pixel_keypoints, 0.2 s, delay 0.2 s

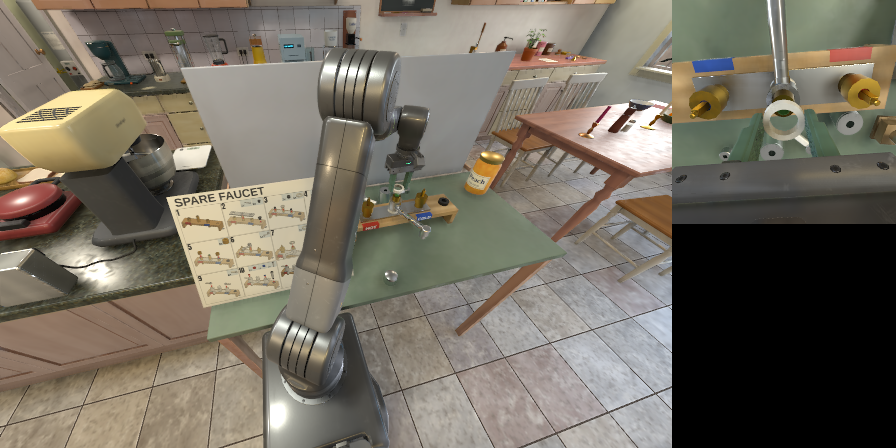R 219 -131 788, 0 70 72, -97 18 -18, 43. Base. Head -14 46. Camera 662, 0 -70 -72

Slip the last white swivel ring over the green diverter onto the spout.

R567406517567449513554453516 B500500500
